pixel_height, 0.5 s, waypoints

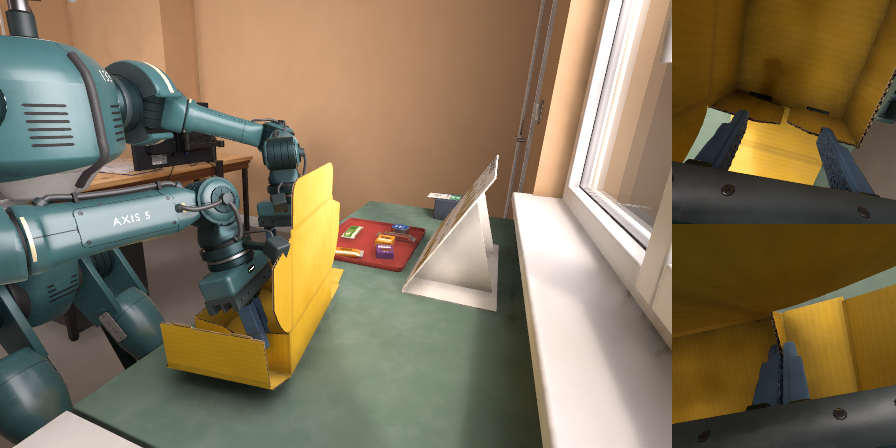R -96 324 467, 32 94 -7, -23 0 -97, 2. L -76 297 700, 11 99 -5, -97 12 23, 69. Base. Camera 380, 1 30 95, 100 -3 0

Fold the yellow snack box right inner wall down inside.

R261341050501500501499 L295267061506501513501 B500500500
